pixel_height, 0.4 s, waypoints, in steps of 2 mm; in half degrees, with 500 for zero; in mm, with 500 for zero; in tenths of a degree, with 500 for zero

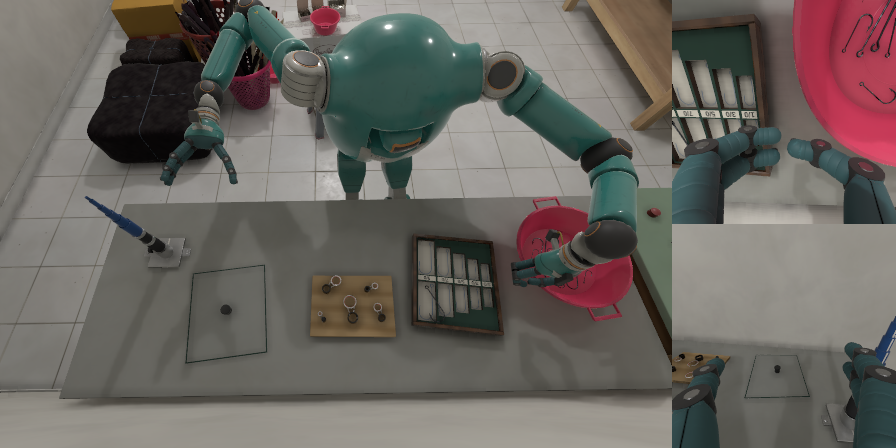R -323 581 404, 4 14 -99, -99 -12 -6, 126, tips 0 -75 146, 12 74 147, -12 74 147. L 465 743 197, -13 99 -7, 97 11 -19, 6, tips 0 12 129, 12 -11 130, -12 -11 131. Base. Camera 1567, -1 90 44, 100 1 0

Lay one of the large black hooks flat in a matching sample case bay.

R199177492i500500500m500500500 L573277395507505489500t500500500i500500500m500501500
